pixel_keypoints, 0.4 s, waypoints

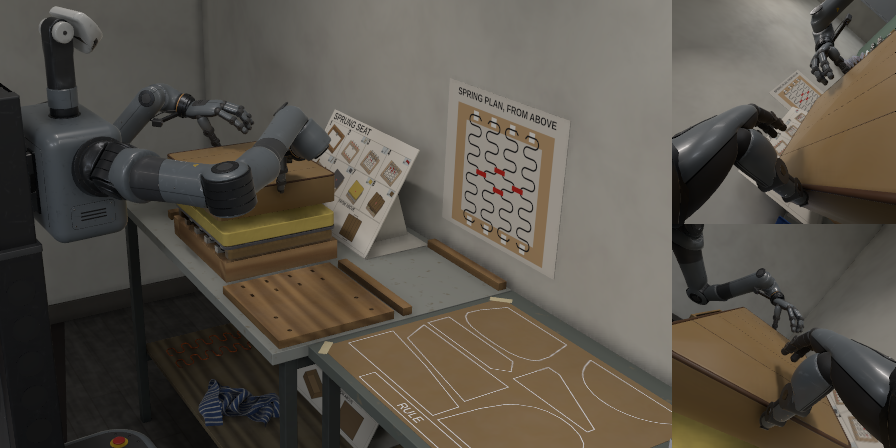R -149 -126 2278, -21 67 71, -36 -73 58, 90, tips 17 -7 124, 28 100 125, 6 100 125, -13 40 66. L -274 -229 2510, 63 74 24, -72 43 55, 91, tips 17 7 124, 28 -100 125, 6 -100 125, -17 -100 121. Base. Camera 960, 1 -93 -38

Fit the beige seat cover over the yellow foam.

R449369492446445494433403490t502522503i500500500m500500500r500500500 L368321490387387488411360491t509483502i500500501m500500500r500500500 B500500500
